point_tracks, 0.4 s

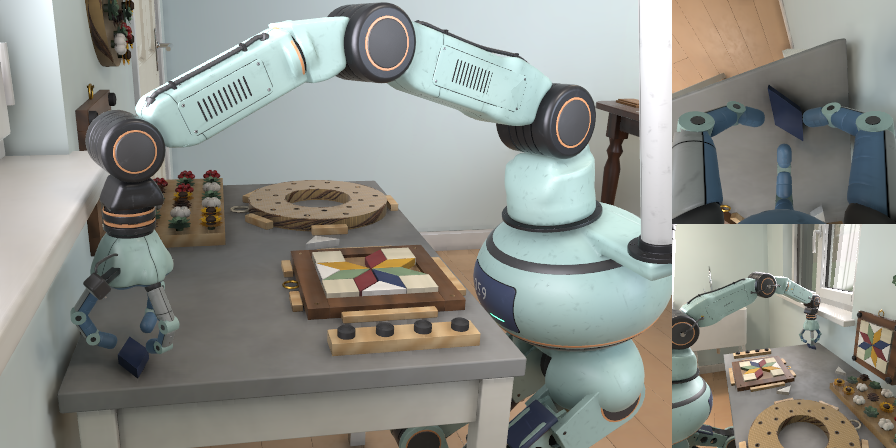R -249 149 861, -4 95 31, -78 -22 58, 47, tips 0 -32 133, 27 16 133, -27 16 133. Base. Camera 443, 1 -95 -32
0: (130.8, 252.2, 0.823)
1: (153.0, 350.5, 0.841)
2: (120.2, 333.2, 0.880)
3: (0.000, -0.032, 0.133)
4: (0.027, 0.016, 0.133)
5: (-0.027, 0.016, 0.133)
base: (0.000, 0.000, 0.000)

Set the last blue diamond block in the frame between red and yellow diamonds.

0: (130.5, 255.1, 0.823)
1: (151.3, 353.7, 0.841)
2: (119.6, 335.4, 0.881)
3: (0.000, -0.032, 0.134)
